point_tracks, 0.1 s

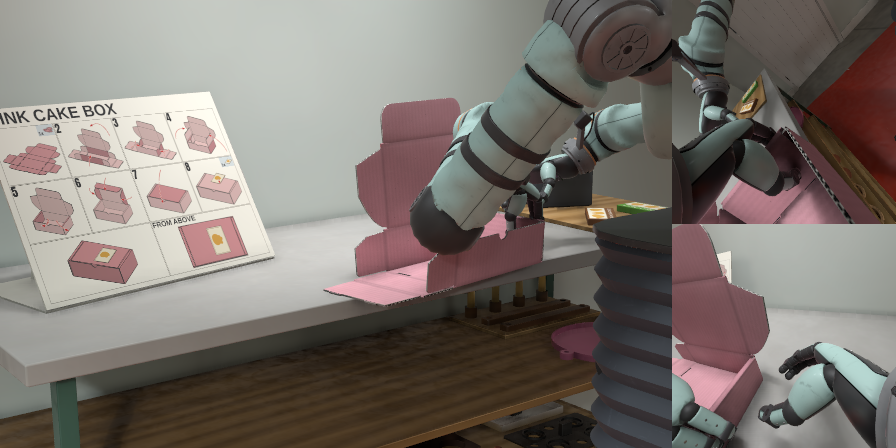R 310 -33 1729, -47 75 -47, -69 2 72, 48, tips 13 9 104, 18 70 106, 3 70 105. L 291 22 1634, -5 97 25, -73 14 -67, 27, tips 13 -25 103, 17 -65 106, 4 -66 104. Base. Camera 385, -2 -98 -20
0: (548.1, 151.3, 1.784)
1: (538.2, 202.4, 1.704)
2: (504.6, 203.5, 1.753)
3: (0.013, 0.009, 0.104)
4: (0.018, 0.070, 0.106)
5: (0.003, 0.070, 0.105)
10: (526.5, 162.5, 1.604)
11: (510.1, 239.5, 1.618)
12: (528.6, 235.0, 1.650)
13: (0.013, -0.025, 0.103)
14: (0.017, -0.065, 0.106)
15: (0.004, -0.066, 0.104)
base: (0.000, 0.000, 0.000)

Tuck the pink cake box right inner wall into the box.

0: (548.1, 151.3, 1.785)
1: (538.1, 202.3, 1.704)
2: (504.7, 203.5, 1.753)
4: (0.017, 0.069, 0.106)
10: (526.9, 165.3, 1.606)
11: (509.8, 242.3, 1.619)
12: (529.6, 237.5, 1.653)
13: (0.013, -0.019, 0.105)
14: (0.018, -0.063, 0.105)
15: (0.004, -0.062, 0.105)
